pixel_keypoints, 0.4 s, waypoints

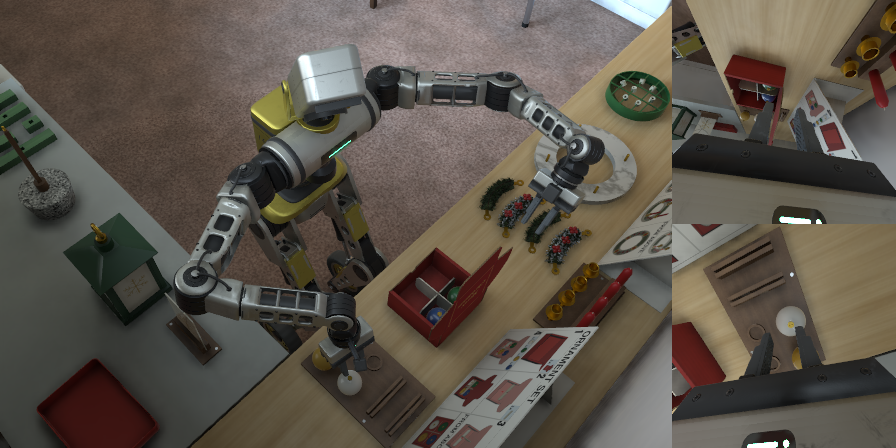R 36 315 1391, 13 67 73, -82 49 -30, 32. L 463 0 1462, -40 79 47, 71 59 -39, 30. Base. Camera 2299, -1 -54 -84

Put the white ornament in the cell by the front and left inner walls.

R503680523519713521501731521 L724436500704508500686489500
